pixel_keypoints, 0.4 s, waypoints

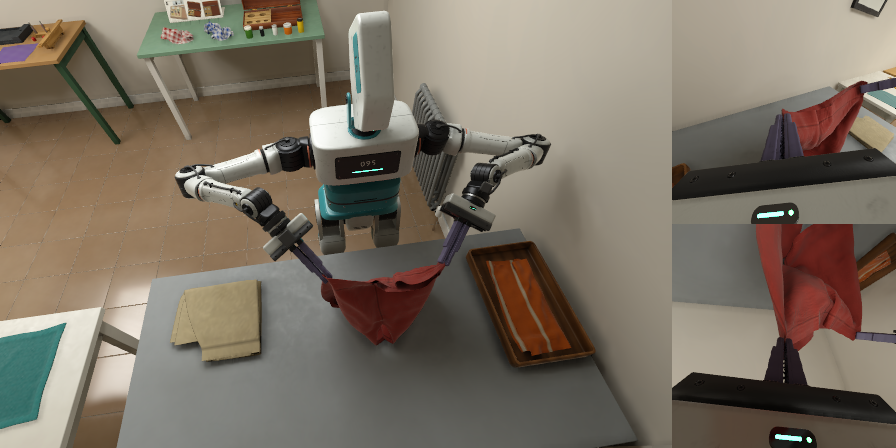R -26 136 843, 67 74 9, 74 -67 -2, 3. L 286 95 857, -46 88 -9, -89 -46 2, 3. Base. Camera 1143, -4 -57 -82

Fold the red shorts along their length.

R458526500487579500491573500 L626492500604550500610554500 B500500500
